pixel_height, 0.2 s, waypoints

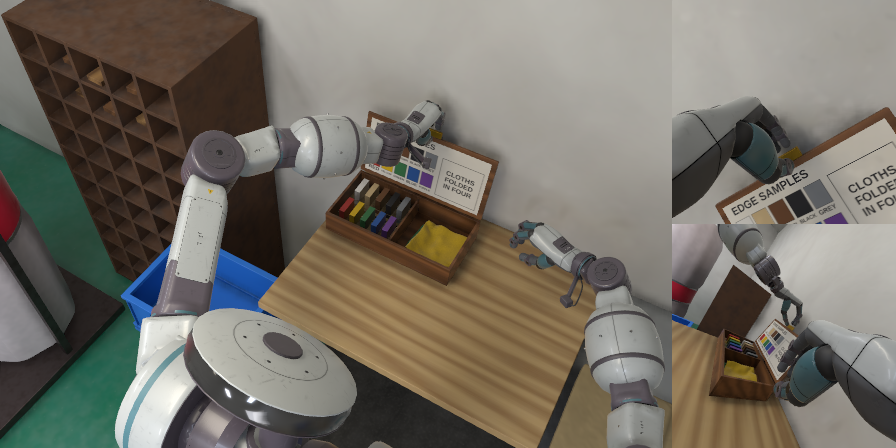R 456 1304 1007, -31 82 49, -44 -58 69, 18, tips 22 39 153, 30 77 154, 6 77 154. L 254 1209 1340, 30 82 49, -44 57 -69, 21, tips 21 -37 153, 30 -78 154, 6 -79 155. Base. Camera 1524, 0 77 64, 100 1 0

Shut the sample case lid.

R521249219500500500499t500500500i500501500m500500500 L432130312500500500501t500500500m500500500 B500500500
